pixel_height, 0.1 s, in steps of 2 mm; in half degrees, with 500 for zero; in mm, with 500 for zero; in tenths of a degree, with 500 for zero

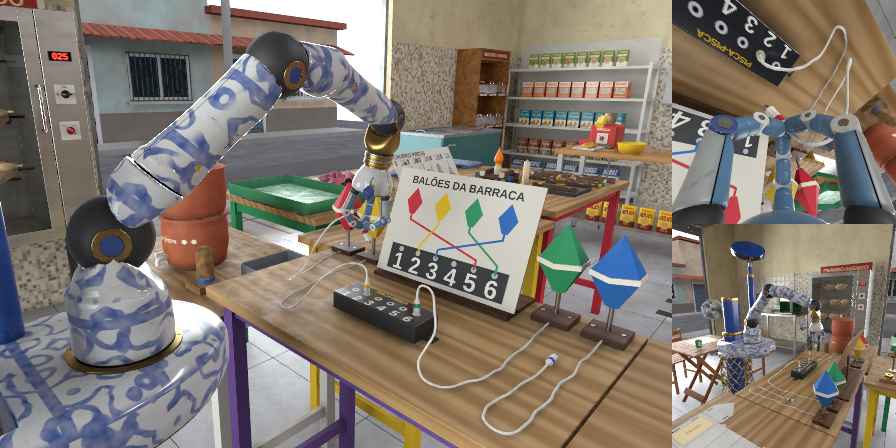R 63 300 1026, -17 98 14, -74 -22 63, 2, tips 0 -7 130, 9 4 133, -9 4 133. Base. Camera 1278, 0 27 96, 100 -1 0

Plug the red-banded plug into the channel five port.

R374233488510522512498t500501500i494498496m506497496
